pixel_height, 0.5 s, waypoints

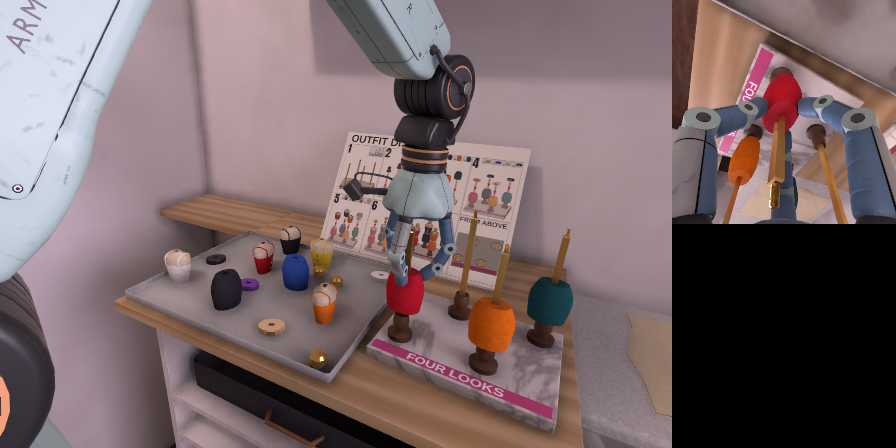R 114 254 489, -3 100 -1, 55 2 84, 30, tips 0 -25 146, 20 11 146, -19 10 146. Base. Camera 385, 1 36 93, 100 -3 0

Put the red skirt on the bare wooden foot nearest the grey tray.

R407275120500500500508t500495500i504502500m496503500 B500500500
